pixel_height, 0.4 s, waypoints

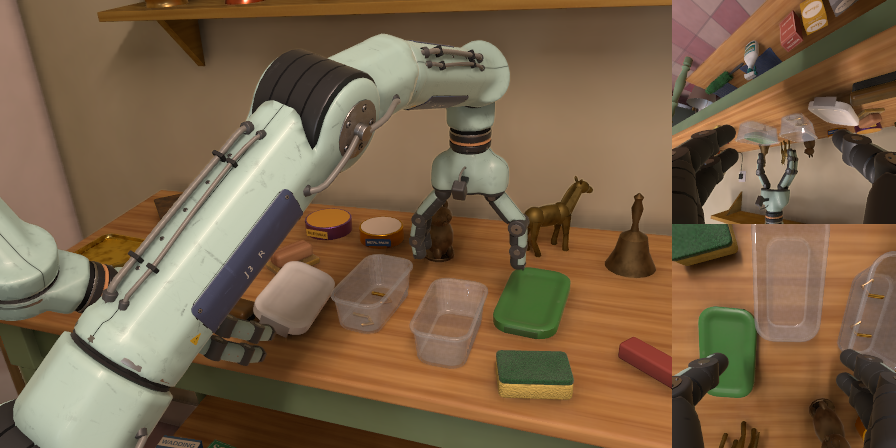R 171 492 907, 0 100 6, -90 -2 43, 131, tips 0 -78 177, 15 76 179, -15 76 178. L -179 470 721, 66 58 47, -57 0 82, 113, tips 0 69 177, 15 -67 178, -15 -67 178. Camera 597, -3 43 90, 100 8 0

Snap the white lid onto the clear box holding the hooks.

R402248106501503498501t500500500i500501500m500501500 L230318127500500500501t500500500i500500500m500500500
